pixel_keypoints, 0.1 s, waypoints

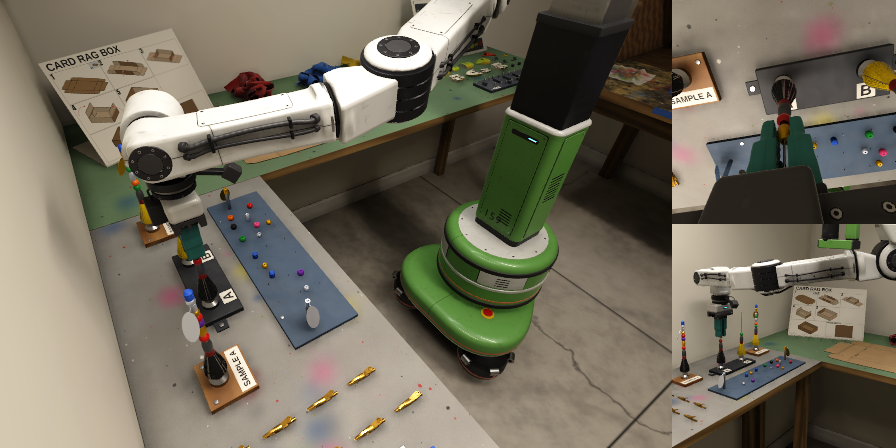R -240 40 667, -1 76 65, -54 -55 64, 12. Base. Camera 1447, 0 -76 -65

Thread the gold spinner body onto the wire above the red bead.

R339448499361546494354523506 B501500500
